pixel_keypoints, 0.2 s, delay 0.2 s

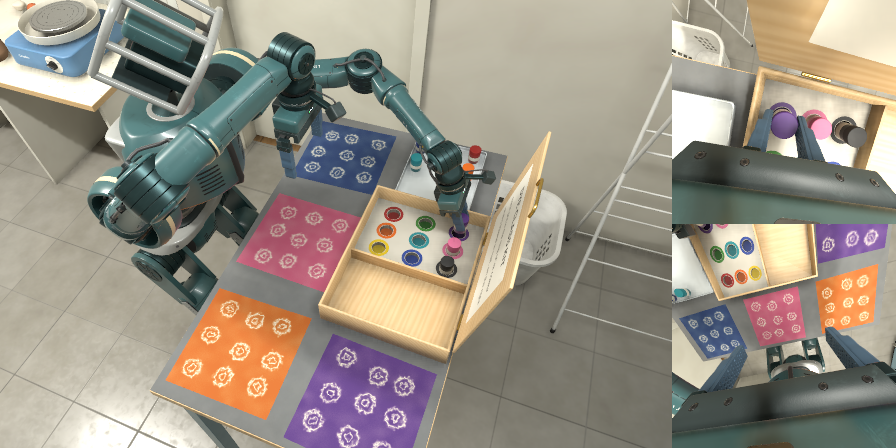R -61 -142 979, 5 61 79, -38 74 -55, 110. L 314 -8 1266, 35 67 66, -38 74 -55, 31. Base. Camera 1091, -5 -61 -79

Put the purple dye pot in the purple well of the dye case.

R461315500 L615444503622505505626485501 B500500500
